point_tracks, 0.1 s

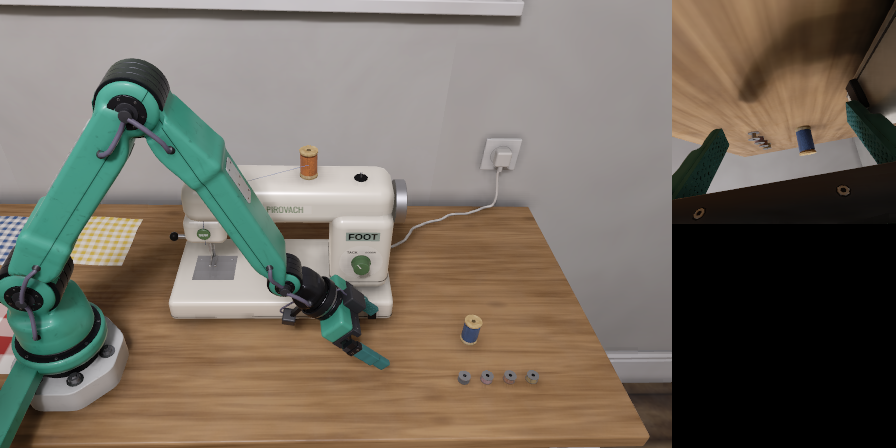R 69 195 931, 68 53 51, -9 -62 78, 110. Camera 775, 3 -78 -62
0: (327.5, 302.6, 0.871)
1: (380.3, 363.9, 0.881)
2: (369.1, 305.9, 0.982)

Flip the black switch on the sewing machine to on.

0: (326.2, 310.9, 0.834)
1: (381.2, 377.1, 0.836)
2: (375.0, 315.0, 0.938)
